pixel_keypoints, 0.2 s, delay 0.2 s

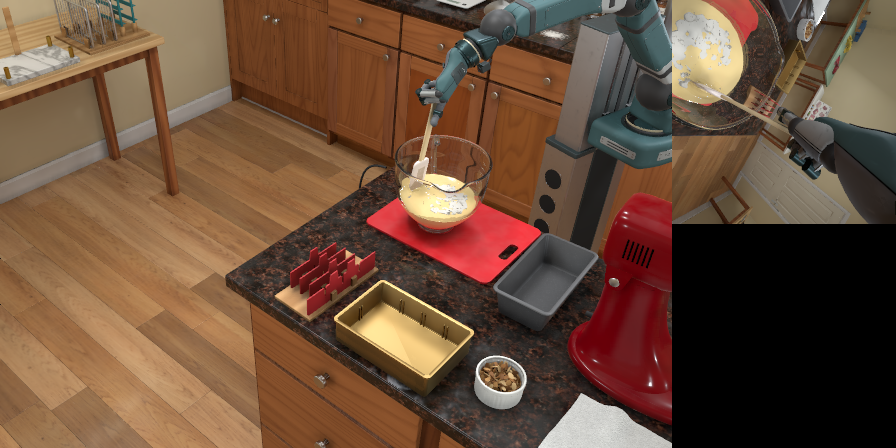R 161 -280 1510, -86 19 48, -14 80 -58, 0, tips 66 95 79, 22 46 59, 5 45 53. Base. Camera 1915, 1 -80 -60

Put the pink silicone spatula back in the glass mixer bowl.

R643296483594325488593335487t498501500i500501498m500501500 B500500500
